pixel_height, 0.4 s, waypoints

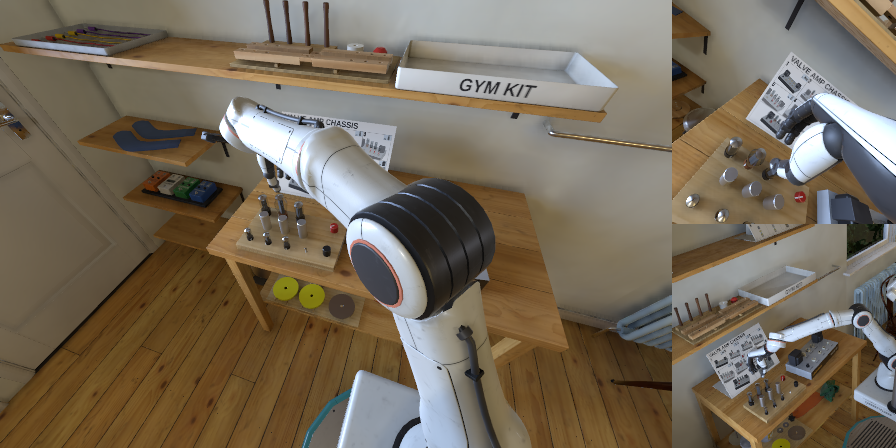R -167 482 627, -3 100 7, 23 -6 97, 39, tips 21 36 176, 33 96 178, 9 97 178, -14 57 94, -31 56 84. Base. Head 19 47. Camera 680, 0 73 68, 100 0 0

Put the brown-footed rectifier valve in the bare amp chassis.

R278183169498498494501t500500500i500500500m500500500r500500500l500500500 B500500500 E500500
